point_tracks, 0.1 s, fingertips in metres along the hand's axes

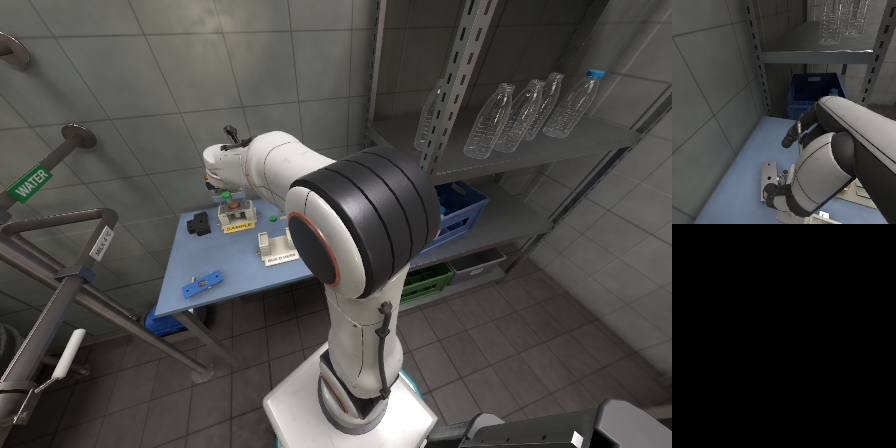R -164 -145 769, -20 12 97, 95 -23 22, 44, tips 21 22 176, 22 111 177, 9 64 88, -14 61 79, -31 59 72. Base. Camera 1461, 0 -71 -70
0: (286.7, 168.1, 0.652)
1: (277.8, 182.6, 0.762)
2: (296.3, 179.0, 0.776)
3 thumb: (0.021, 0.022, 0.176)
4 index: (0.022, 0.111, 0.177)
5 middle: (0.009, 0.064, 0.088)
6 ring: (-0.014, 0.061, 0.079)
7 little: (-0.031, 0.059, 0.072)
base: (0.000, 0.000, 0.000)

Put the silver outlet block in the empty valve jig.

0: (273.7, 173.1, 0.621)
1: (268.0, 187.7, 0.732)
2: (283.1, 184.7, 0.743)
3 thumb: (0.024, 0.038, 0.175)
4 index: (0.023, 0.098, 0.177)
5 middle: (0.009, 0.063, 0.089)
6 ring: (-0.014, 0.062, 0.079)
